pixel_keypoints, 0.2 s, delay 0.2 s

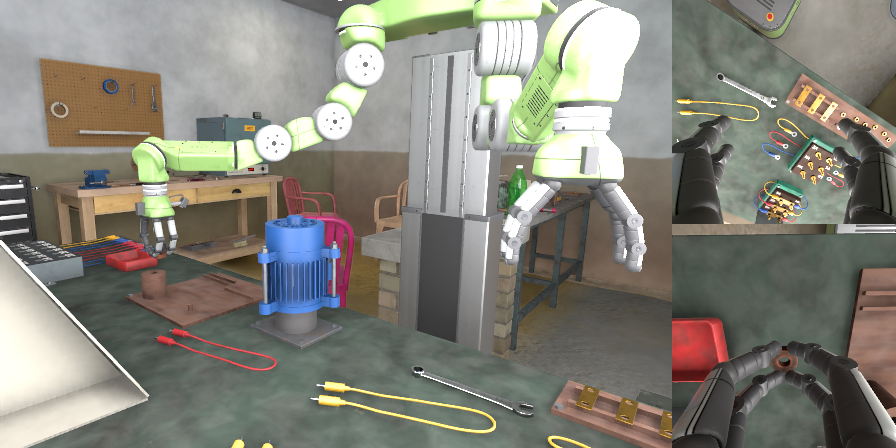R -470 72 1159, 0 98 18, 77 12 -63, 5, tips 19 -9 146, 18 11 146, -18 8 145, -18 -9 145. L 291 38 549, -1 98 18, 98 4 -18, 121, tips 19 69 147, 18 -68 147, -18 -68 147, -18 68 147. Base. Camera 356, 1 -98 -18

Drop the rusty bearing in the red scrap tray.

R322471498323537496326539501t499508496i500488495m500491496r500509496 L741402496794551496669541497t500501500i500500500m500500500r500500500 B500461500
